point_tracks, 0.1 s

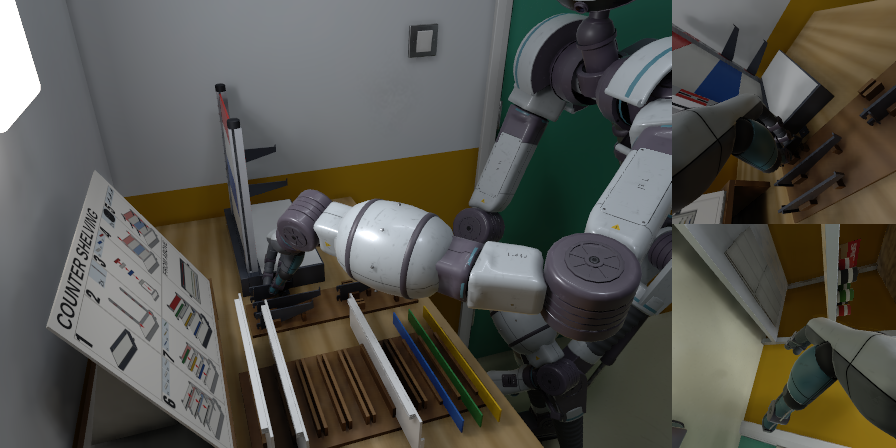R 463 485 1527, 1 32 95, -100 -1 1, 119, tips 21 -14 152, 30 130 154, 6 130 154. L -131 128 1079, -32 85 41, 27 50 -82, 0, tips 22 -49 152, 34 -66 155, 10 -67 154. Base. Camera 1534, -3 -88 -48
0: (501.4, 384.3, 1.413)
1: (512.8, 385.2, 1.526)
2: (466.2, 384.6, 1.528)
3: (0.021, -0.014, 0.152)
4: (0.030, 0.130, 0.154)
5: (0.006, 0.130, 0.154)
10: (289.0, 235.7, 1.029)
11: (273.9, 286.3, 1.071)
12: (272.3, 280.6, 1.087)
13: (0.022, -0.049, 0.152)
14: (0.034, -0.066, 0.155)
15: (0.010, -0.067, 0.154)
base: (0.000, 0.000, 0.000)

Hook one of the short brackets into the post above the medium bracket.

0: (501.5, 384.2, 1.413)
1: (512.8, 385.2, 1.526)
2: (466.2, 384.6, 1.528)
5: (0.006, 0.130, 0.155)
10: (289.4, 216.5, 1.015)
11: (273.8, 268.6, 1.056)
12: (272.1, 263.1, 1.073)
13: (0.026, -0.078, 0.140)
14: (0.030, -0.050, 0.148)
15: (0.008, -0.054, 0.147)
